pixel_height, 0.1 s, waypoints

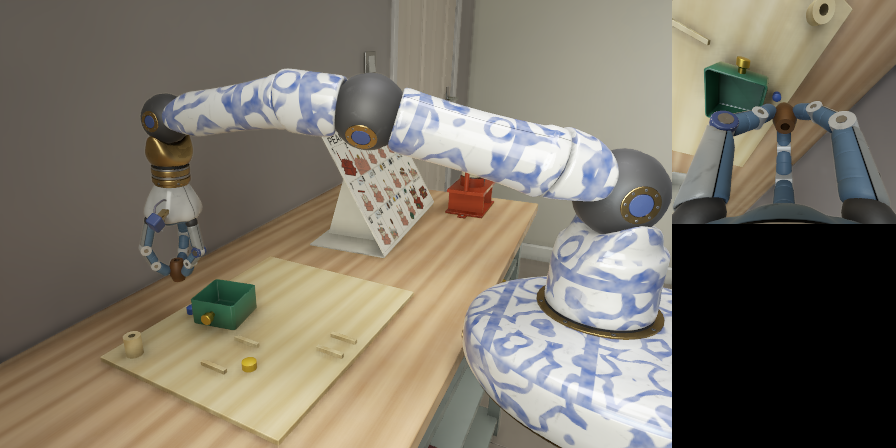R -278 362 771, -7 100 3, -87 -7 49, 22, tips 0 -19 146, 17 10 146, -16 9 145. Base. Camera 475, -1 35 94, 100 2 0

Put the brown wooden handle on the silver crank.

R177264112499500500486t500513494i485490491m514492492 B500466500
